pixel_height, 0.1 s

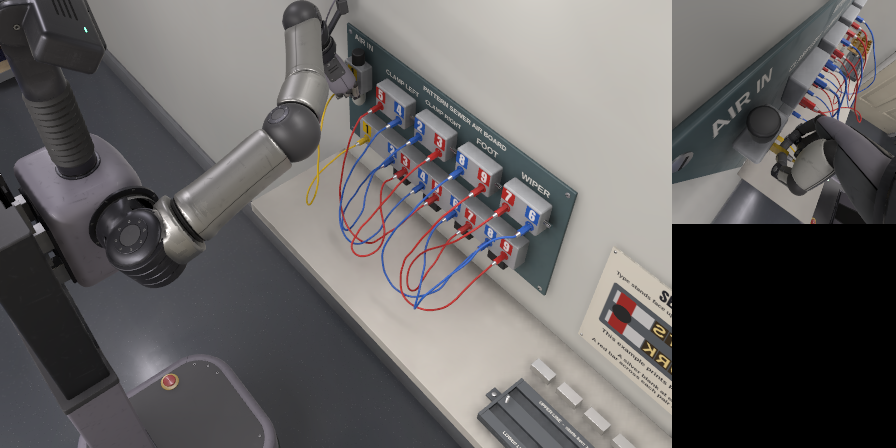R -17 1002 1175, 5 84 54, 56 43 -71, 0, tips 13 33 90, 15 50 93, 5 38 52, -9 37 47. Base. Camera 1269, -3 77 63, 100 4 0

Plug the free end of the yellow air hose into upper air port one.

R347082270496501494500t507524480i508470471m500500500r500500499
